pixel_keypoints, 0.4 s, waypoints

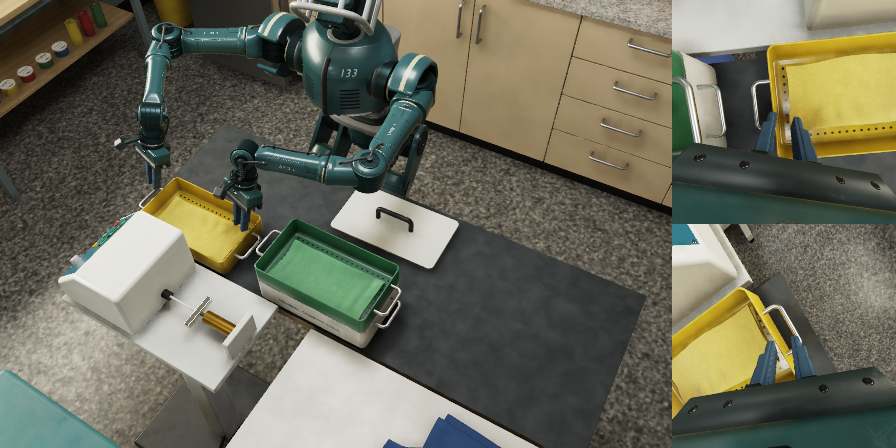R -507 -117 1843, -13 80 59, -64 -52 57, 21. L -248 -1 1728, -14 80 58, -63 -52 57, 21. Base. Camera 1420, -6 -63 -77

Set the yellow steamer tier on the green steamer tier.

R311380505317440505307433500 L409447498400501493413510498 B500500500
